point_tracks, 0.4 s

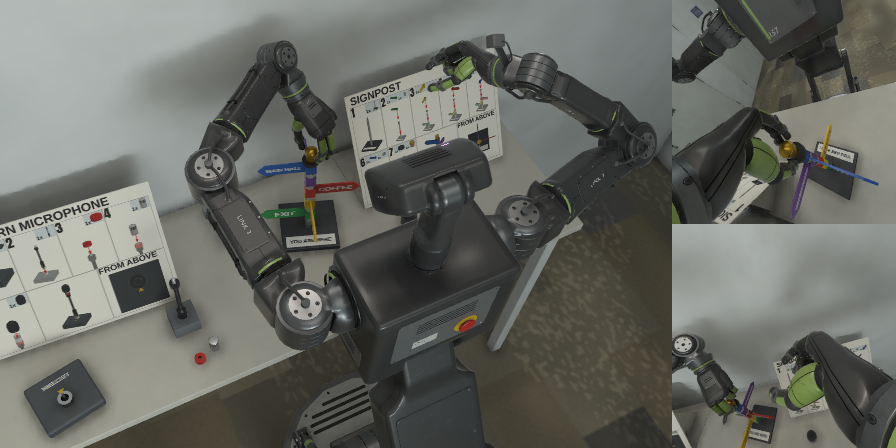R 193 -295 1525, -80 34 49, -2 -83 56, 26, tips 15 18 124, 15 76 126, 6 43 74, -10 40 66, -21 39 60. L -53 -159 1656, -5 56 83, -80 -52 29, 33, tips 16 -22 124, 24 -71 125, 6 -70 126, -10 -42 57, -22 -41 52. Base. Camera 1590, 5 -56 -83
0: (486.2, 47.1, 1.466)
1: (433.1, 83.1, 1.512)
2: (431.1, 66.3, 1.537)
3: (0.015, 0.018, 0.124)
4: (0.015, 0.076, 0.126)
5: (0.006, 0.043, 0.074)
6: (-0.010, 0.040, 0.066)
7: (-0.021, 0.039, 0.060)
10: (312.1, 112.0, 1.556)
11: (300.7, 143.6, 1.663)
12: (320.3, 155.6, 1.648)
13: (0.016, -0.022, 0.124)
14: (0.024, -0.071, 0.125)
15: (0.006, -0.070, 0.126)
16: (-0.010, -0.042, 0.057)
17: (-0.022, -0.041, 0.052)
base: (0.000, 0.000, 0.000)

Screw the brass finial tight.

0: (485.7, 47.2, 1.464)
1: (432.6, 83.2, 1.511)
2: (430.7, 66.4, 1.536)
10: (311.5, 112.0, 1.555)
11: (296.6, 150.7, 1.651)
12: (322.9, 148.5, 1.658)
13: (0.015, -0.020, 0.124)
14: (0.024, -0.073, 0.126)
15: (0.006, -0.073, 0.126)
16: (-0.010, -0.041, 0.064)
17: (-0.021, -0.039, 0.058)
